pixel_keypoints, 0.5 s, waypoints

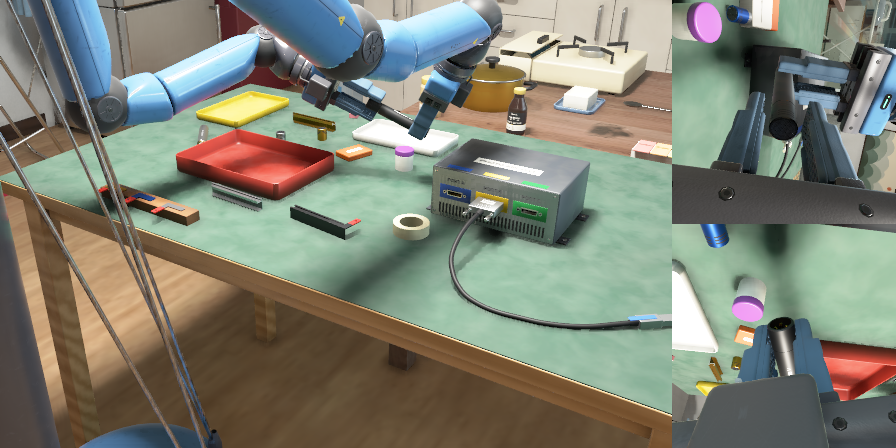R 149 -171 1311, -34 68 65, -33 56 -75, 19. L 66 -213 1317, 88 47 -4, 33 -67 -67, 32. Base. Camera 541, 0 -89 -45

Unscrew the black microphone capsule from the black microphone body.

R612273500584350494580359505 L477274500538313508534327492 B500500500
